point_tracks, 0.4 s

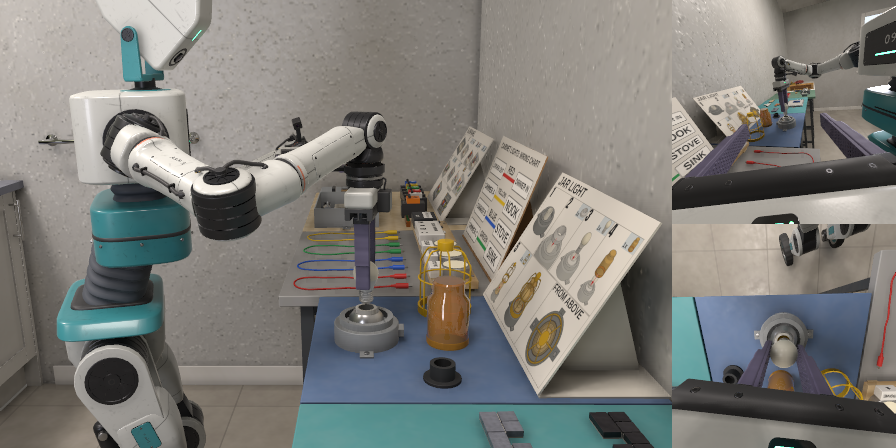R 52 95 1094, 2 97 24, 21 -24 95, 43. L -56 -139 1537, 20 30 -93, -98 5 -19, 128. Camera 475, -2 -97 -24
0: (363.9, 210.4, 1.066)
1: (361.7, 282.6, 1.064)
2: (367.5, 271.0, 1.125)
10: (304.8, 157.3, 1.649)
11: (282.7, 168.1, 1.522)
12: (341.5, 165.9, 1.551)

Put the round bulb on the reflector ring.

0: (364.3, 211.7, 1.065)
1: (362.5, 283.6, 1.065)
2: (367.4, 272.5, 1.123)
10: (304.9, 157.3, 1.649)
11: (282.7, 168.1, 1.522)
12: (341.5, 165.9, 1.551)
